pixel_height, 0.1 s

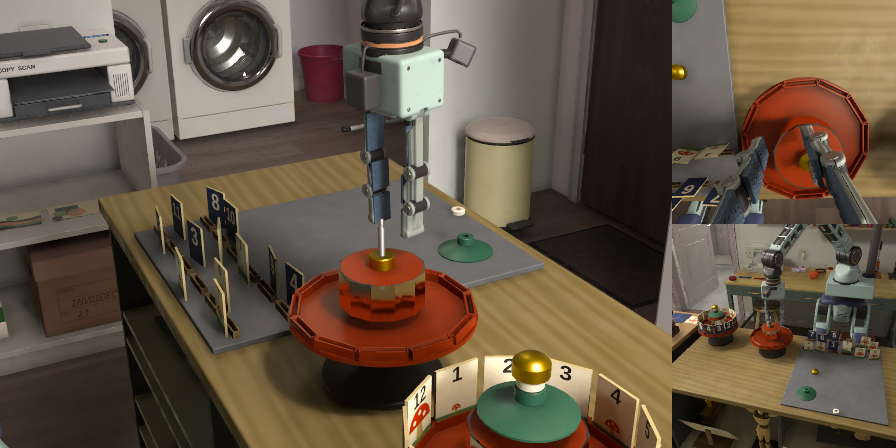R 55 392 924, 2 100 2, 62 0 -79, 41. Base. Camera 582, -1 40 92, 100 3 0

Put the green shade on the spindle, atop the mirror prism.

R408201180504500495500 B500500500
